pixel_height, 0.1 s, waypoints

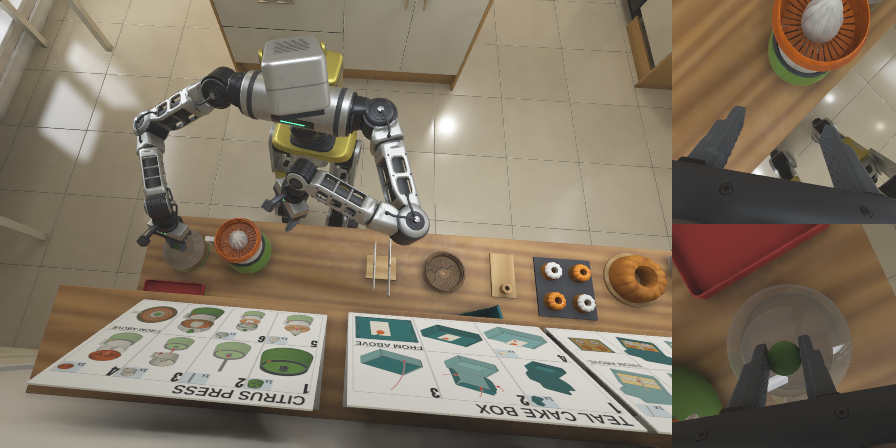R -521 1130 301, -10 95 -30, -94 1 34, 28. L -157 969 348, -34 92 -17, -46 -1 89, 72. Base. Camera 1222, 0 95 32, 100 0 0

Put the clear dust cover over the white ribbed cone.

R173243119500499501472 L282215253499500500500 B500500500
